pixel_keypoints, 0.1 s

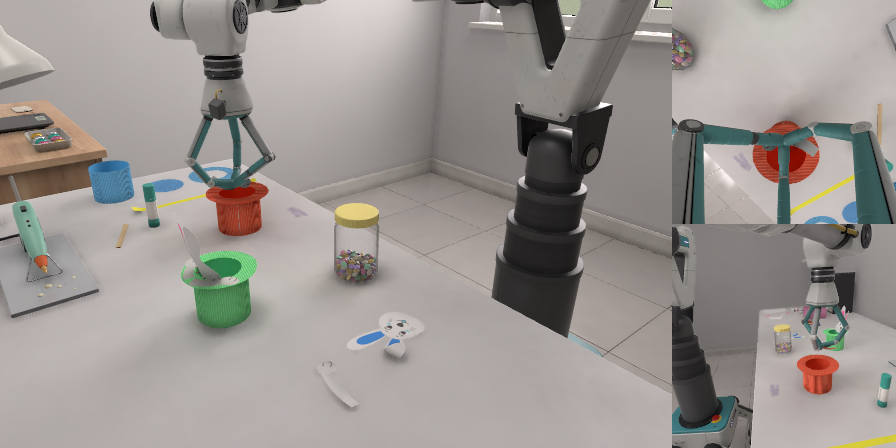R -174 -46 905, 1 91 42, -88 -19 43, 0, tips 0 -6 166, 4 1 167, -6 3 168. Base. Camera 413, 0 -91 -42

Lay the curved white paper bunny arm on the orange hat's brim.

R395367506405470506395467506t500506497i492496495m509496495 B500500500
